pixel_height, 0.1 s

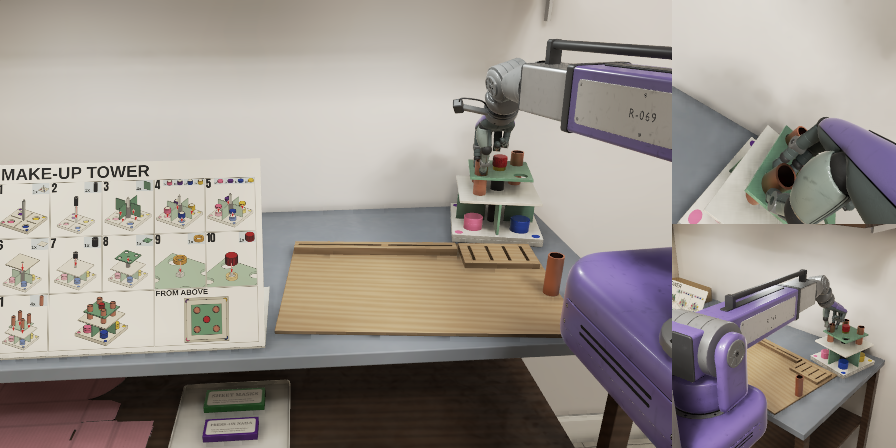R 310 376 1191, 0 100 2, 11 -2 99, 19, tips 15 31 122, 24 66 123, 5 65 122, -8 29 64, -17 31 56. Base. Camera 538, 0 39 92, 100 1 0

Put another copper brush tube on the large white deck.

R481164163500500500486t500504498i500498499m500498499r500500499l500500500
